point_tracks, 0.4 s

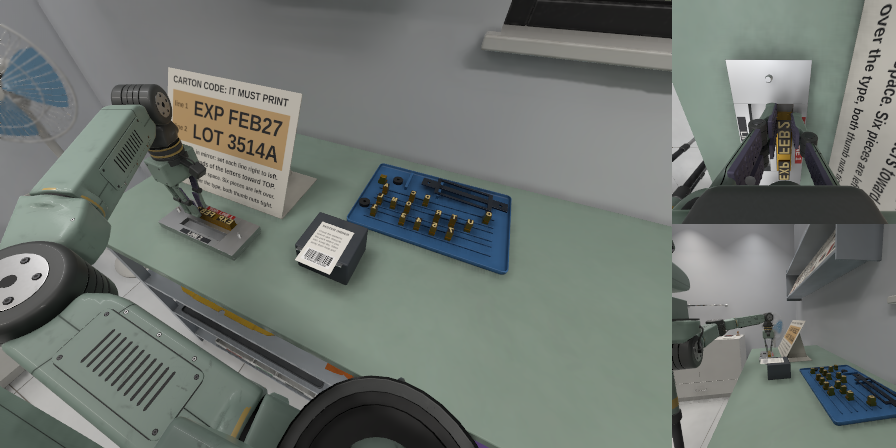R -347 -46 662, 0 69 73, 44 -65 62, 17. Base. Head 21 46. Camera 1319, 0 -69 -73
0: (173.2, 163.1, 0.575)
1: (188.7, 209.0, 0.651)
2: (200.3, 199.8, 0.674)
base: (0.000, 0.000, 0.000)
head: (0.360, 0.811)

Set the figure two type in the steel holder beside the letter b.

0: (175.2, 163.7, 0.577)
1: (191.3, 208.6, 0.655)
2: (201.1, 200.8, 0.674)
